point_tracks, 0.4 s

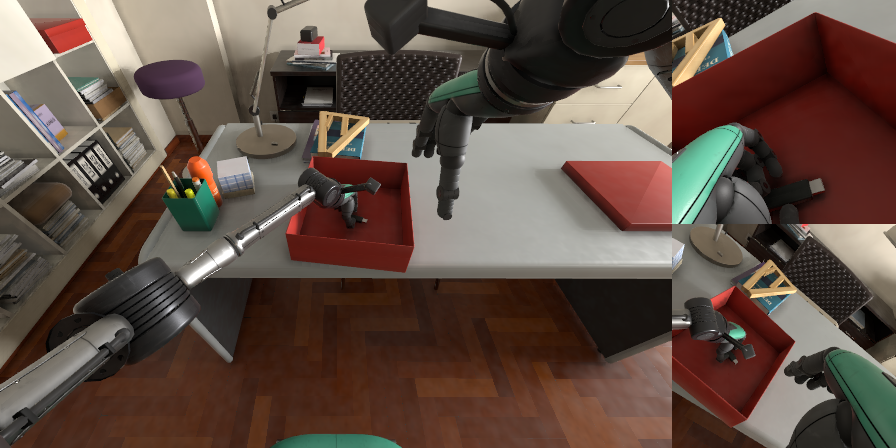R 117 -60 323, 0 68 73, 0 -73 68, 96, tips 15 -12 123, 21 106 124, 4 106 125, -13 107 122, -28 104 102. L 49 -17 716, 26 68 68, -18 73 -66, 16, tips 17 -25 106, 17 -69 108, 6 -43 73, -10 -42 63, -22 -40 57. Camera 522, 0 -68 -73
0: (467.2, 63.5, 0.235)
1: (444.6, 206.8, 0.284)
2: (421.0, 148.2, 0.363)
3: (0.015, -0.012, 0.123)
4: (0.021, 0.106, 0.124)
5: (0.004, 0.106, 0.125)
6: (-0.013, 0.107, 0.122)
7: (-0.028, 0.104, 0.102)
10: (342.4, 181.8, 0.634)
11: (352.2, 221.7, 0.704)
12: (353.9, 212.2, 0.727)
13: (0.017, -0.025, 0.106)
14: (0.017, -0.069, 0.108)
15: (0.006, -0.043, 0.073)
16: (-0.010, -0.042, 0.063)
17: (-0.022, -0.040, 0.057)

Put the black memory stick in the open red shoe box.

0: (467.1, 63.5, 0.235)
1: (444.5, 206.8, 0.284)
2: (420.9, 148.2, 0.363)
10: (340.1, 154.9, 0.572)
11: (350.8, 202.4, 0.641)
12: (353.1, 191.1, 0.668)
13: (0.017, -0.021, 0.107)
14: (0.016, -0.073, 0.107)
15: (0.006, -0.043, 0.074)
16: (-0.010, -0.041, 0.065)
17: (-0.022, -0.040, 0.058)
